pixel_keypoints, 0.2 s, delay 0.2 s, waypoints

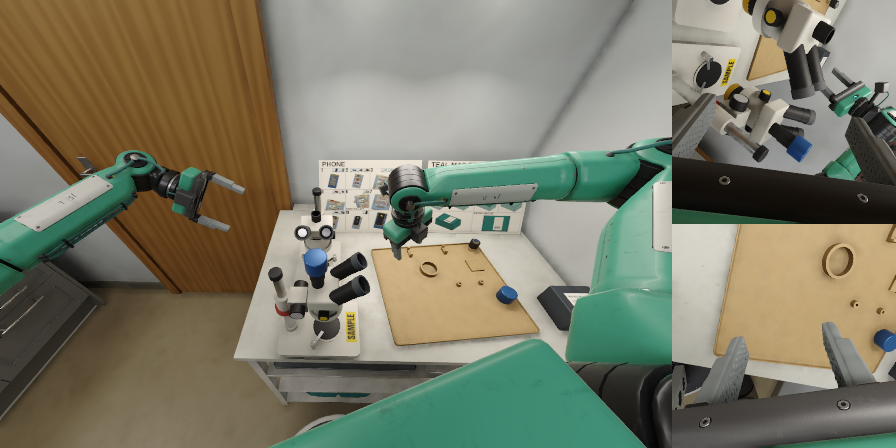R 189 60 589, 25 62 75, 80 -57 20, 63. L -270 -38 578, 86 39 32, 49 -78 -38, 110. Base. Camera 691, 0 -73 -68

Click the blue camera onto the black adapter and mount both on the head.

R588493529576552515597524521 L345446501404445501388506501 B500500500
